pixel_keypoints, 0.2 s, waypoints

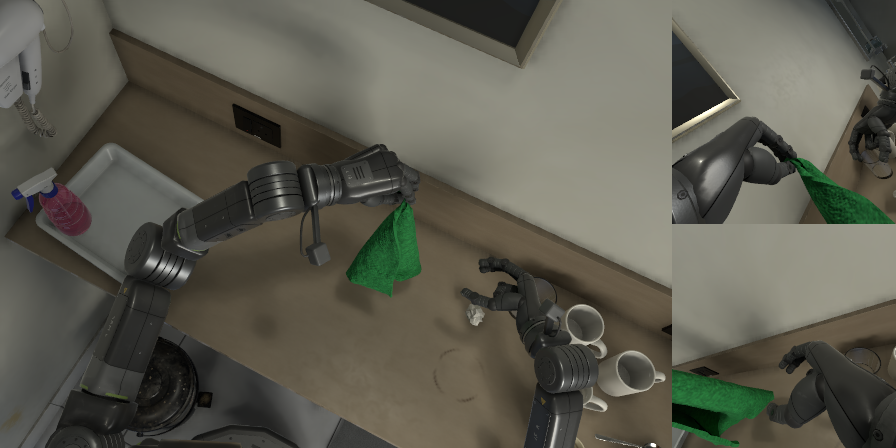R 253 100 1080, -78 -22 58, 57 -62 54, 54, tips 15 12 124, 24 81 125, 6 81 125, -10 40 66, -21 39 60. L 108 -46 942, 53 16 83, -79 44 42, 0, tips 16 -37 126, 26 -50 126, 8 -52 127, -10 -42 56, -22 -42 51. Camera 1258, 6 -39 -92

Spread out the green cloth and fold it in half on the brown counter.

R705611500631601501648562498t500500500i500500500m500500500l501500500 L538431501569461500580452500t502472489i494512495m497513493r500500500l500500500
